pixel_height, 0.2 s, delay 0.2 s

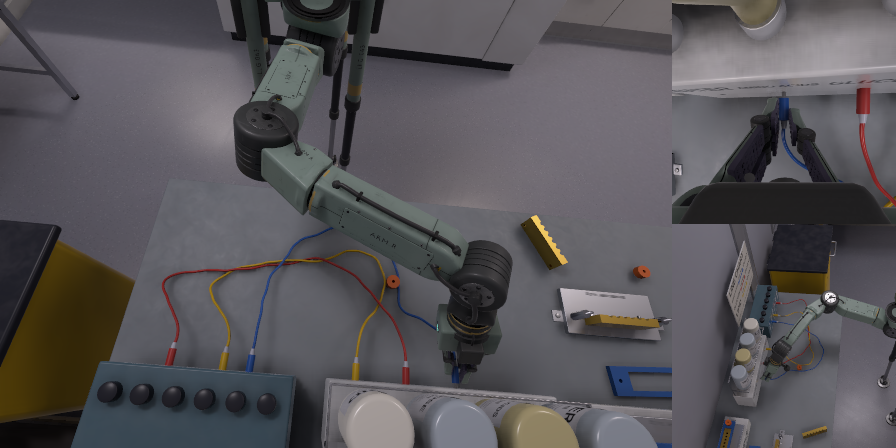R 257 625 10, 17 89 -43, -97 22 8, 12. Base. Camera 697, 6 91 41, 100 -7 0

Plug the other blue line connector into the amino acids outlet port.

R456373072499500500488 B500500500
